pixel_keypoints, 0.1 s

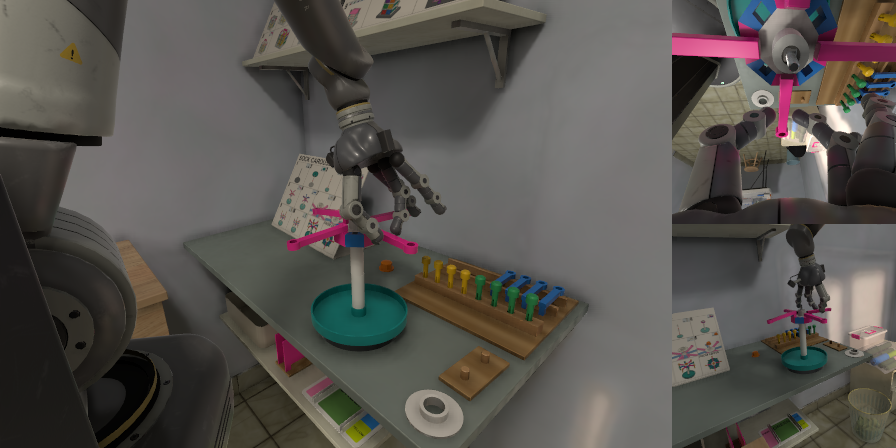R 85 5 594, 28 95 13, 80 -31 52, 22, tips 0 -24 175, 30 106 170, 0 22 178, -30 107 170. Base. Camera 444, -4 -94 -33

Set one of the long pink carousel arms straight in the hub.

R527381495535490494554478499t500498500i500515490m500502500r500515489 B500500500
